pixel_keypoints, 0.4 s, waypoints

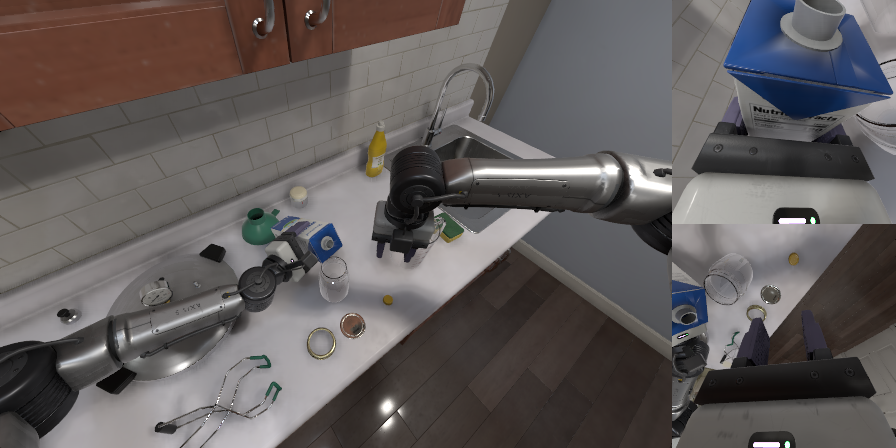R 114 49 488, 0 64 77, 98 15 -13, 42. L -68 36 616, 53 -56 64, 39 83 40, 67. Base. Head -15 50. Camera 664, 0 -64 -77

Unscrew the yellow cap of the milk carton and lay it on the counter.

R570471500 L440575528475540527466505512 B500500500
